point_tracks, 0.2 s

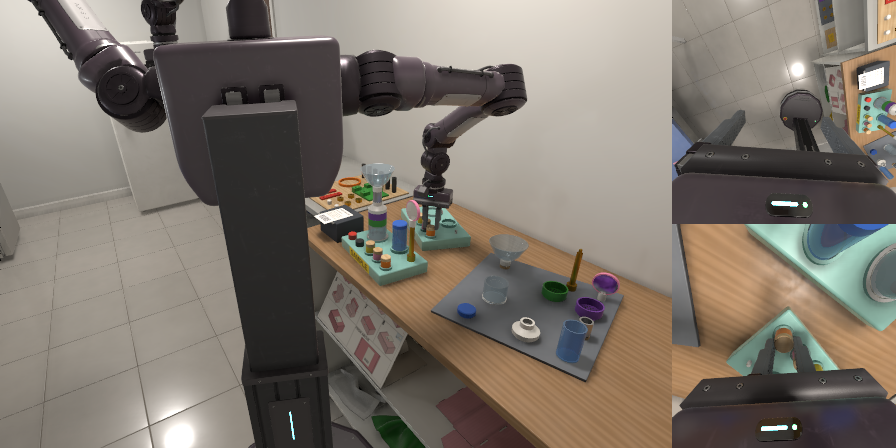R 301 2 1276, 5 89 44, -88 -17 44, 26. L -444 -359 1124, 5 90 44, 99 -10 9, 110. Base. Camera 662, -5 -90 -44
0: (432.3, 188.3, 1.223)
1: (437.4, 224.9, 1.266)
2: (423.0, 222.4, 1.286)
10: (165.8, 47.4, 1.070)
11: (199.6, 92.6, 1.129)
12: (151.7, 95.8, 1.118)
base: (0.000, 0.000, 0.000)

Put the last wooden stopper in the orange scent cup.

0: (432.2, 189.0, 1.223)
1: (442.3, 226.4, 1.259)
2: (418.0, 222.2, 1.294)
10: (165.8, 47.3, 1.071)
11: (199.6, 92.6, 1.129)
12: (151.8, 95.7, 1.118)
